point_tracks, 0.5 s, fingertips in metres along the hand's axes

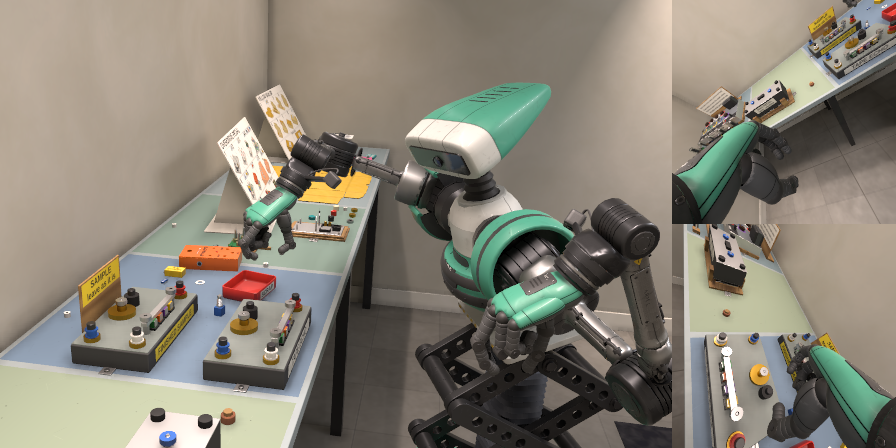R -133 67 1293, -4 94 33, -81 16 -57, 29, tips 16 16 107, 16 77 108, 6 44 74, -10 40 66, -21 39 59. L 226 179 858, -5 94 33, 100 5 3, 32, tips 15 -23 124, 24 -70 126, 6 -70 125, -10 -41 66, -21 -39 60. Base. Camera 663, 5 -94 -33
0: (267.4, 198.6, 1.253)
1: (277.7, 255.0, 1.307)
2: (255.8, 259.9, 1.279)
3 thumb: (0.016, 0.016, 0.107)
4 index: (0.016, 0.077, 0.108)
5 middle: (0.006, 0.044, 0.074)
6 ring: (-0.010, 0.040, 0.066)
7 little: (-0.021, 0.039, 0.059)
10: (522.9, 276.3, 0.819)
11: (529.3, 362.3, 0.859)
12: (489.4, 360.7, 0.857)
13 thumb: (0.015, -0.023, 0.124)
14 index: (0.024, -0.070, 0.126)
15 middle: (0.006, -0.070, 0.125)
16 ring: (-0.010, -0.041, 0.066)
17 little: (-0.021, -0.039, 0.060)
base: (0.000, 0.000, 0.000)

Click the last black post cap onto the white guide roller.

done
